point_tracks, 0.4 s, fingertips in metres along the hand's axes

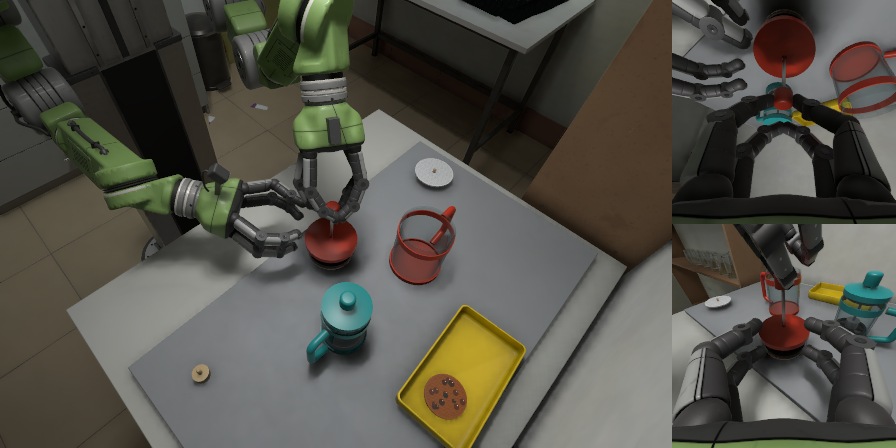R -68 0 623, 96 24 16, -10 80 -58, 45, tips 18 -31 147, 18 30 146, -18 31 146, -18 -31 146. L -1 -21 562, 9 92 39, 97 -17 16, 15, tips 19 14 145, 18 -17 145, -18 -4 146, -18 4 146. Base. Camera 600, 4 -59 -81
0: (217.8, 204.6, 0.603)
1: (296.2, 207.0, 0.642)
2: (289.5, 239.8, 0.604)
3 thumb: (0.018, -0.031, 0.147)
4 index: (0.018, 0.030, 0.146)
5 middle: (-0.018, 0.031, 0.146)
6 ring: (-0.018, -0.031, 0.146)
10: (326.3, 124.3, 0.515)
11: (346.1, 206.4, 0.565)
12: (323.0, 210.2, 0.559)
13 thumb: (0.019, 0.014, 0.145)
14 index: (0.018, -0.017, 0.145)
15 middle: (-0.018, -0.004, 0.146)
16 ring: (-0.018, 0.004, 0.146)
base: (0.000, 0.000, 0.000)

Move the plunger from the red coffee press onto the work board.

0: (218.0, 204.8, 0.603)
1: (296.4, 207.1, 0.642)
2: (289.7, 240.0, 0.603)
4 index: (0.018, 0.031, 0.146)
6 ring: (-0.018, -0.031, 0.147)
10: (326.7, 127.2, 0.519)
11: (341.5, 209.3, 0.568)
12: (328.2, 211.5, 0.564)
13 thumb: (0.018, -0.016, 0.127)
14 index: (0.019, 0.028, 0.114)
15 middle: (-0.018, 0.039, 0.109)
16 ring: (-0.018, -0.038, 0.109)
